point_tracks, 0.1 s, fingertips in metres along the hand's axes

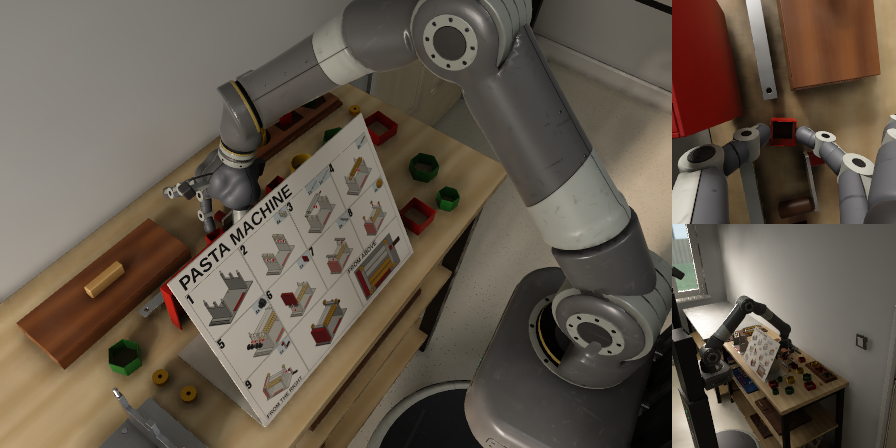R -214 14 1079, -29 71 65, -65 -64 41, 29, tips 0 -28 176, 30 120 161, 0 25 178, -30 124 157. Base. Camera 915, 5 -61 -79
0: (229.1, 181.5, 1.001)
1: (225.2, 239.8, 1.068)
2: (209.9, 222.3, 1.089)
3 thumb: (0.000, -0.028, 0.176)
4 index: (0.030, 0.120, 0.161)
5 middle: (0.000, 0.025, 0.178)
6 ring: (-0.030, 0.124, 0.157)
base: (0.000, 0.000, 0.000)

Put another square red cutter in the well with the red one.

0: (229.0, 181.3, 1.001)
1: (224.9, 239.4, 1.068)
2: (210.0, 222.3, 1.088)
3 thumb: (0.000, -0.027, 0.176)
4 index: (0.030, 0.123, 0.157)
5 middle: (0.000, 0.023, 0.178)
6 ring: (-0.030, 0.123, 0.158)
base: (0.000, 0.000, -0.001)
